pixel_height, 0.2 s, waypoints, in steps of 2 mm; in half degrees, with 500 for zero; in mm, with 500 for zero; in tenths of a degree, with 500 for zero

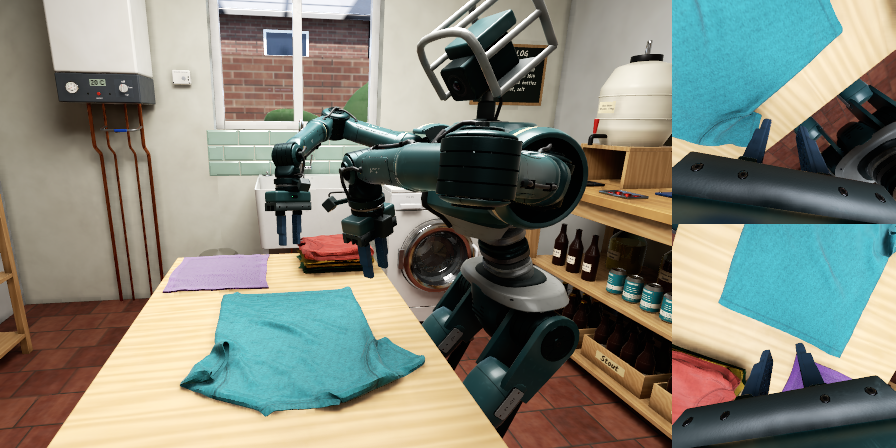R -112 293 947, 3 98 -21, -70 -13 -70, 33. L 83 290 759, 17 98 12, 68 -20 71, 36. Base. Camera 1230, 0 26 97, 100 -1 0

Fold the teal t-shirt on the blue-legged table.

R298241466505513497500 L380272468501513498500 B500500500
